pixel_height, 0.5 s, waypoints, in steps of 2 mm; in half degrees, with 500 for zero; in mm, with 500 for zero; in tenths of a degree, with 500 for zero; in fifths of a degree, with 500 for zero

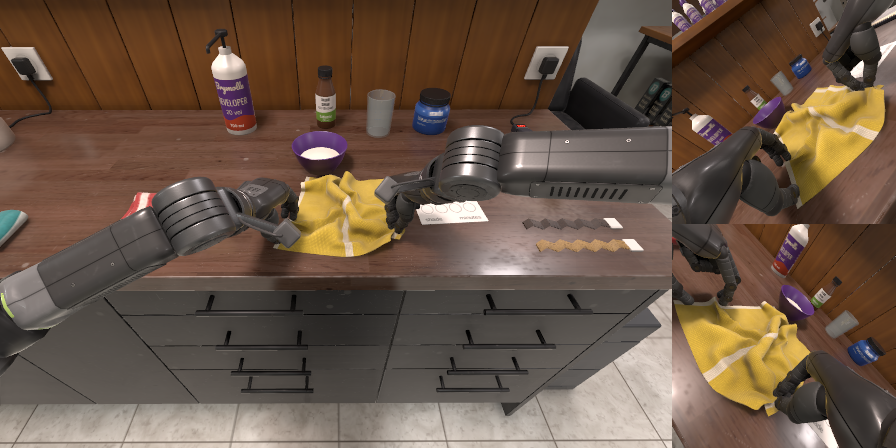R 110 407 417, -1 100 1, -35 -2 94, 0, tips 14 41 124, 22 49 125, 7 47 124, -10 43 56, -22 42 51. L -95 401 410, 9 95 28, -31 30 -90, 34, tips 16 -22 124, 24 -71 125, 6 -71 125, -10 -40 66, -21 -39 60. Base. Head 0 39. Camera 1333, 0 70 72, 100 0 0

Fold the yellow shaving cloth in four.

R395226461500500500500t505529486i497485493m497490494r500500500l500500500 L269227463500500500484t500493499i500505500m500504500r500500497l501499497 B500500500
